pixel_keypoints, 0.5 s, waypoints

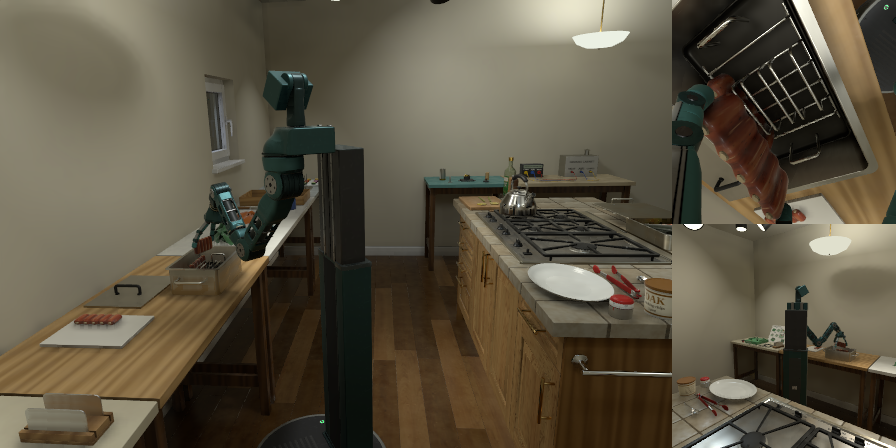R -502 79 1868, -11 97 23, 39 25 -89, 148, tips 0 -78 156, 89 51 141, -86 49 143. Base. Camera 685, -3 -97 -24

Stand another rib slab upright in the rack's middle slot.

R382484502378517502386535504t500517504i500500500m521487510 B500500500
